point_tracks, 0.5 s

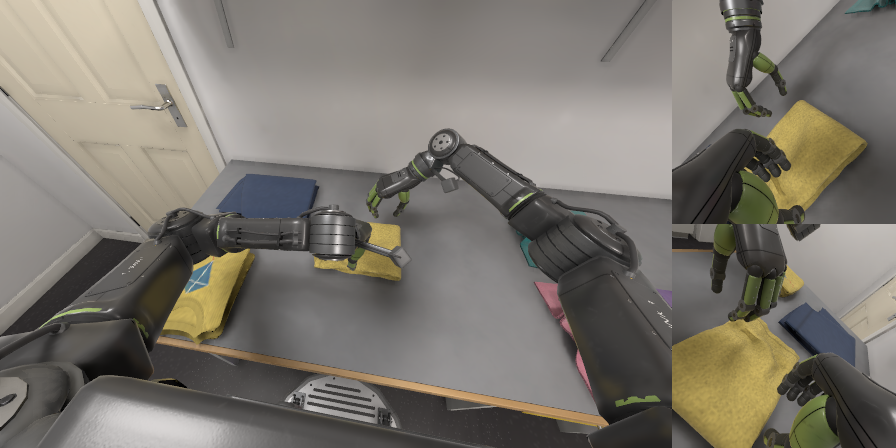R 143 -32 637, -1 66 75, -100 0 -2, 41, tips 15 19 124, 21 75 125, 4 75 125, -12 76 122, -28 78 109. L 50 76 535, 1 66 75, -38 70 -61, 41, tips 15 -19 124, 21 -75 125, 4 -75 125, -12 -76 121, -28 -78 109. Base. Head 9 49. Camera 1344, 0 -66 -75
0: (394.1, 177.6, 0.546)
1: (395.9, 211.8, 0.637)
2: (374.6, 211.8, 0.636)
3: (0.015, 0.019, 0.124)
4: (0.021, 0.075, 0.125)
5: (0.004, 0.075, 0.125)
6: (-0.012, 0.076, 0.122)
7: (-0.028, 0.078, 0.109)
10: (359.7, 221.7, 0.445)
11: (351.6, 265.4, 0.517)
12: (359.9, 245.2, 0.554)
13: (0.015, -0.019, 0.124)
14: (0.021, -0.075, 0.125)
15: (0.004, -0.075, 0.125)
16: (-0.012, -0.076, 0.121)
17: (-0.028, -0.078, 0.109)
base: (0.000, 0.000, 0.000)
head: (0.151, 0.849)

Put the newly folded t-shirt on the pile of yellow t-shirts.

0: (401.7, 178.5, 0.550)
1: (401.6, 213.1, 0.640)
2: (380.4, 213.1, 0.637)
5: (0.004, 0.076, 0.125)
10: (373.4, 225.9, 0.444)
11: (368.5, 268.4, 0.518)
12: (366.9, 246.2, 0.556)
15: (0.003, -0.075, 0.125)
head: (0.153, 0.848)
